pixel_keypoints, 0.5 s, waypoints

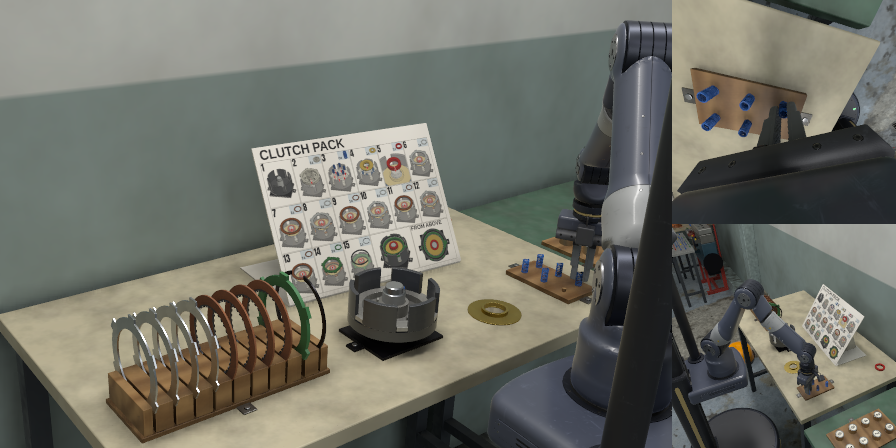R 482 97 1703, -4 92 38, 93 18 -33, 12. Base. Camera 749, 5 -93 -38

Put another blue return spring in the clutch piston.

R730468471715554471725556473
